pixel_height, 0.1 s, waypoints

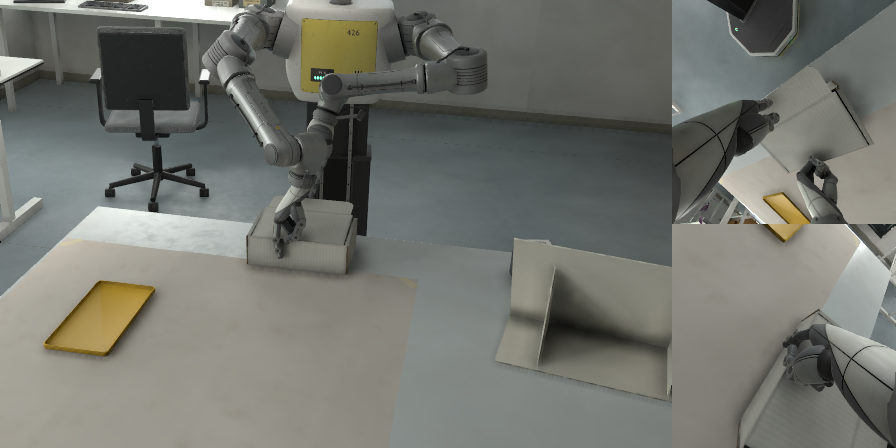R -43 899 1741, 48 88 -8, -87 48 13, 0, tips 27 86 101, 31 119 131, 6 44 69, -11 41 64. L -38 789 1881, -26 46 -85, 16 -85 -50, 40, tips 30 -105 101, 29 -156 104, 5 -167 109, -19 -157 105. Base. Camera 975, 1 44 90, 100 -3 0

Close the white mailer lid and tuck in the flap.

R305244068500500498500t499498503i500500500m500503504r500500501 L309185164500501500499t500500500i500499499m500501501r500500500 B500500500
